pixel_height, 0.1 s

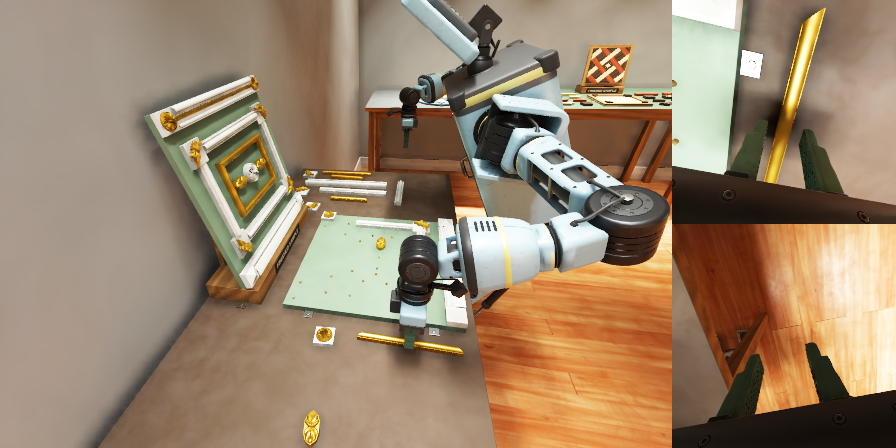R 305 525 1489, -1 100 0, 18 0 98, 44. L 132 588 458, 0 100 0, -23 0 -97, 34. Base. Camera 623, -3 54 84, 100 5 0

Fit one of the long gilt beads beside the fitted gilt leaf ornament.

R405142098 L408335031 B500500500
